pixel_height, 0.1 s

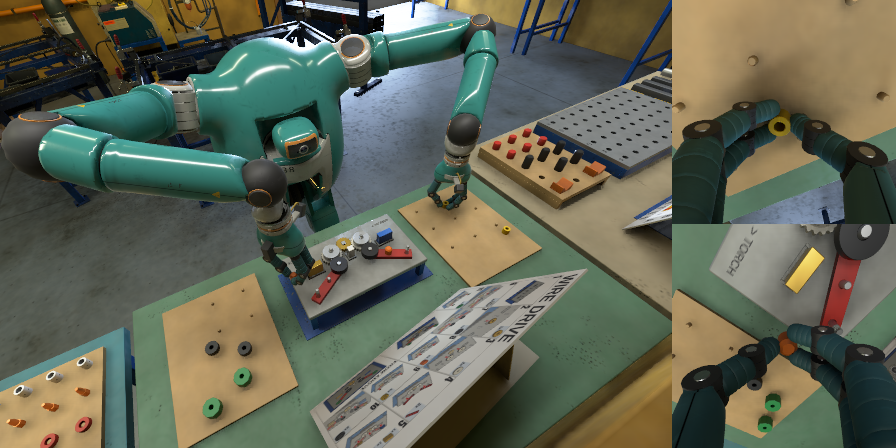R -129 522 346, 0 100 -2, 92 -1 -38, 5, tips 0 -12 145, 12 11 146, -12 11 147. L 266 634 638, 0 100 0, -100 0 10, 7, tips 0 12 145, 12 -11 147, -12 -13 146. Base. Camera 650, -5 74 67, 100 7 0

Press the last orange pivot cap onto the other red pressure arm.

R315267129500517499495t500508497i500494498m500493498 L444202017500500500493t500491496i500509497m500508497 B500500500
